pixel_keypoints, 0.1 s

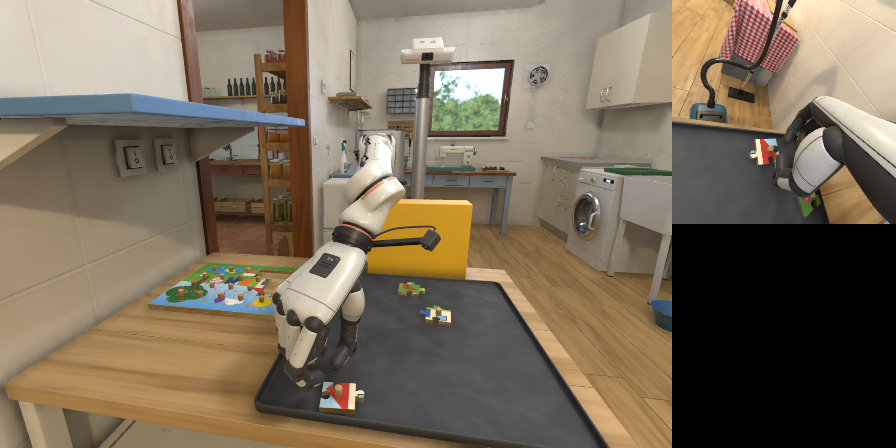R -15 224 486, -2 97 22, -64 16 -75, 9, tips 24 45 155, 25 89 156, 9 62 105, -14 57 94, -30 55 85. Base. Camera 377, -1 -97 -26

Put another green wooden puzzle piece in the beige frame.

R493622496497728493486740500t500505500i500495500m500500500r500500499l500500500 B500500500
